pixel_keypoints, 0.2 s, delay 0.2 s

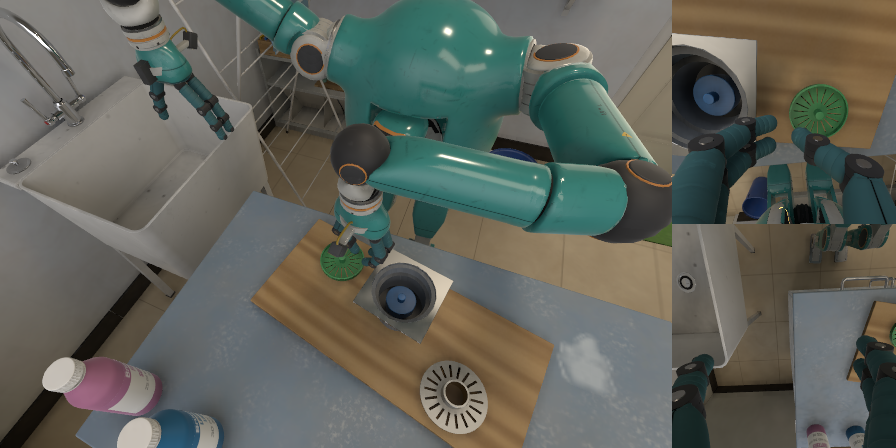R -275 -198 620, 7 56 82, 92 29 -27, 126, tips 0 -75 146, 12 74 147, -12 74 147. L 47 49 581, 8 56 82, -83 -42 36, 13, tips 0 16 145, 12 -14 147, -12 -14 147. Base. Camera 630, -7 -57 -82

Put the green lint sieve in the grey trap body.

R325251499327333499388356499 L500481625496527605513540604t500500500i500499500m500500500 B500500500
